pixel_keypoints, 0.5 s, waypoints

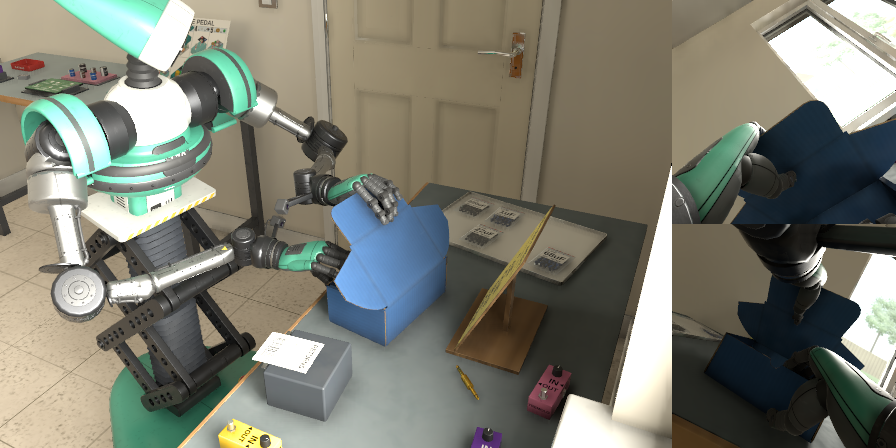R 21 111 1310, 75 63 18, 57 -49 -66, 50, tips 15 14 124, 21 78 125, 4 80 125, -12 81 122, -27 83 110. L 89 -7 1229, 67 68 -30, -30 62 72, 6, tips 15 -32 125, 21 -54 126, 4 -53 125, -13 -55 122, -28 -79 109. Base. Camera 1598, -4 -87 -49

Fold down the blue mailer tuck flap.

R465525501501590499519570502t500500500i499498500m500500500r500500500l499499500 L507430495548496491552486495t502479492i499511495m501505497r500508499l500503500 B500500500
